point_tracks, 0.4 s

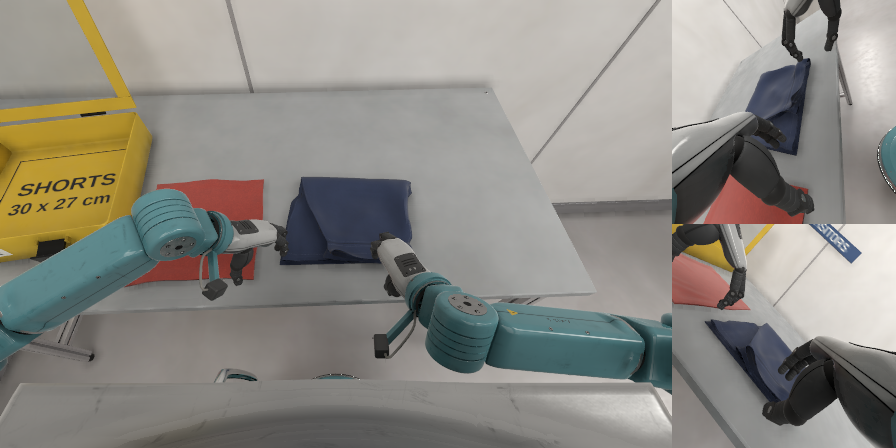R 88 85 555, -7 30 95, -24 -93 27, 46, tips 15 16 124, 21 77 125, 4 78 125. L -143 76 570, -10 61 78, -70 52 -50, 83, tips 15 3 124, 22 -96 125, 5 -96 125. Base. Head 0 58. Camera 603, 0 -53 -85
0: (400.4, 256.4, 0.440)
1: (387.9, 286.7, 0.545)
2: (377.5, 251.7, 0.564)
3: (0.015, 0.016, 0.124)
4: (0.021, 0.077, 0.125)
5: (0.004, 0.078, 0.125)
10: (252.8, 224.4, 0.476)
11: (236.3, 279.5, 0.545)
12: (281.2, 247.6, 0.596)
13: (0.015, 0.003, 0.124)
14: (0.022, -0.096, 0.125)
15: (0.005, -0.096, 0.125)
base: (0.000, 0.000, 0.000)
head: (-0.001, 1.012)

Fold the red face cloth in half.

0: (399.7, 256.3, 0.440)
1: (387.4, 286.6, 0.546)
2: (377.0, 251.5, 0.564)
3: (0.015, 0.017, 0.124)
4: (0.021, 0.078, 0.125)
10: (252.2, 224.3, 0.477)
11: (235.9, 279.4, 0.545)
12: (280.8, 247.6, 0.596)
14: (0.021, -0.095, 0.125)
base: (-0.002, 0.110, -0.002)
